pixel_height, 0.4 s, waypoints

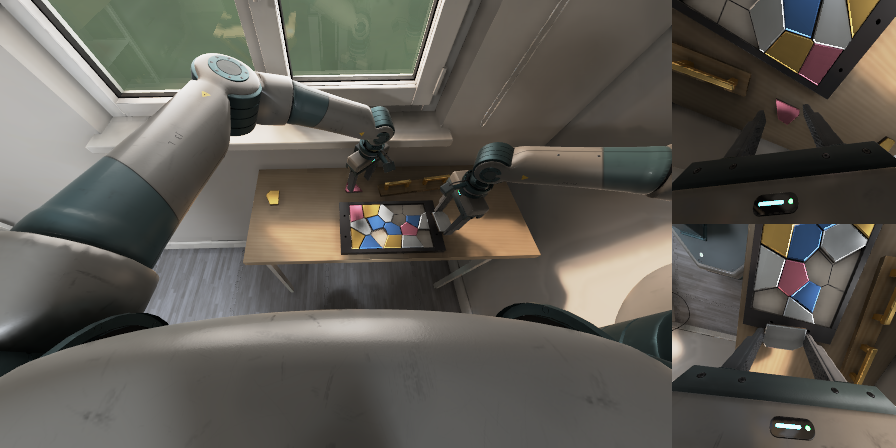R 348 635 350, 0 100 0, -13 0 99, 75. L 81 635 504, -9 99 11, -77 1 -64, 70. Base. Camera 700, 0 88 47, 100 0 0

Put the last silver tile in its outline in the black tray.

R430210064500593500490 L352182046506509506500 B500500500
